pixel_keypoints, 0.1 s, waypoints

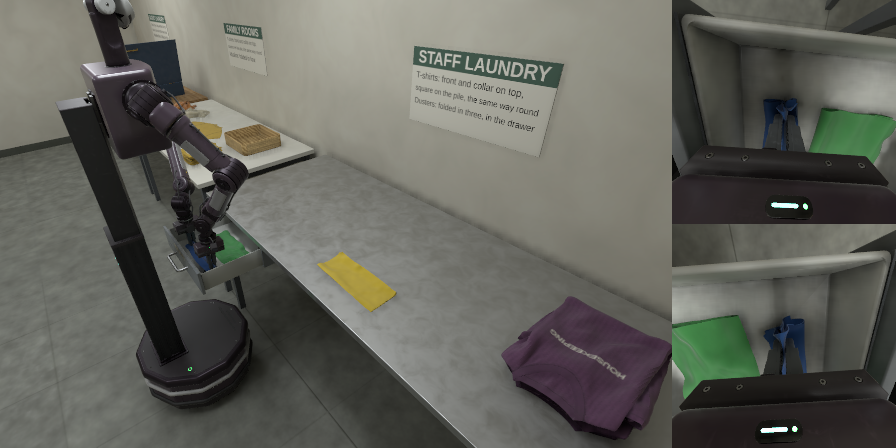R -521 177 1613, -2 87 50, -79 29 -54, 5. L -664 84 1768, 4 84 54, 79 -36 50, 6. Base. Camera 1693, -4 -84 -54

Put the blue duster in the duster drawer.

R372526499380558502373563498 L350493500360523502352528498 B500500500
